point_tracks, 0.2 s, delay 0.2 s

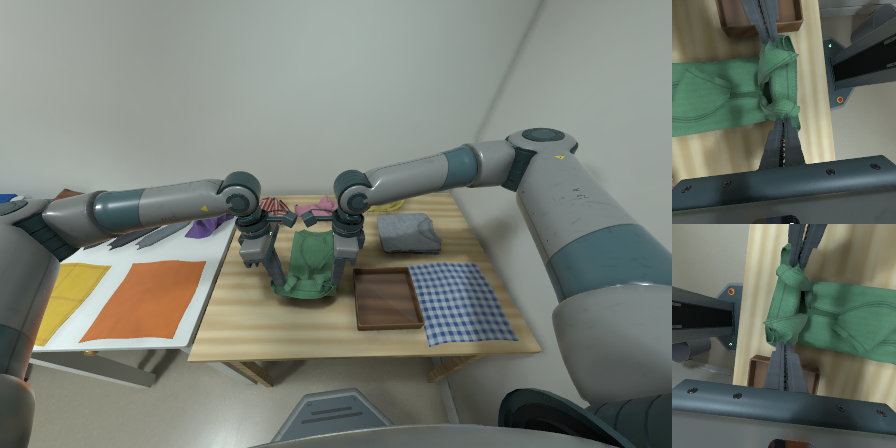R -1 143 593, -14 79 59, -3 -60 80, 2. L -149 145 590, 14 79 60, 1 60 -80, 3. Base. Camera 661, 0 -68 -73
0: (341.6, 243.4, 0.522)
1: (334.8, 280.3, 0.584)
2: (334.5, 273.6, 0.602)
10: (263.5, 244.8, 0.518)
11: (277.7, 281.6, 0.581)
12: (279.4, 274.5, 0.599)
base: (0.000, 0.000, 0.000)

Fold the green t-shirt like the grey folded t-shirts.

0: (340.4, 220.5, 0.561)
1: (334.3, 259.3, 0.616)
2: (334.0, 253.7, 0.636)
10: (267.9, 221.5, 0.558)
11: (280.2, 260.2, 0.614)
12: (281.9, 254.4, 0.633)
base: (0.000, 0.000, -0.001)
